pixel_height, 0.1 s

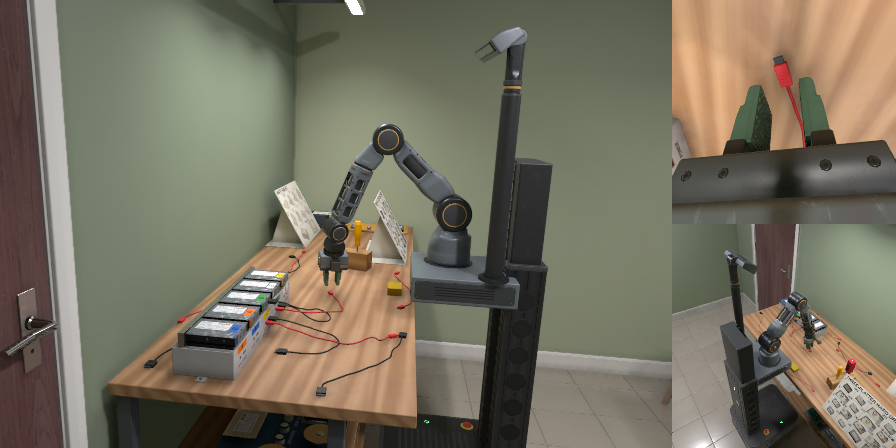R 2 546 1686, -4 98 17, 98 1 20, 28. Base. Camera 598, 1 20 98, 100 -3 0

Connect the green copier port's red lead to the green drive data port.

R330280051500499500492 B500500500
